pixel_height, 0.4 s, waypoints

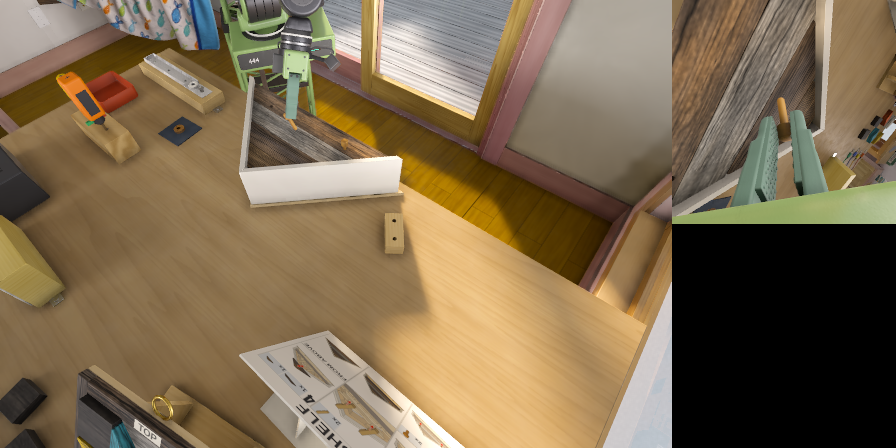R -127 534 645, -17 84 -51, 18 -48 -86, 14. Base. Camera 703, -4 83 56, 100 5 0

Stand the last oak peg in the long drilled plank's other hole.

R270087176522486543494 B500500500
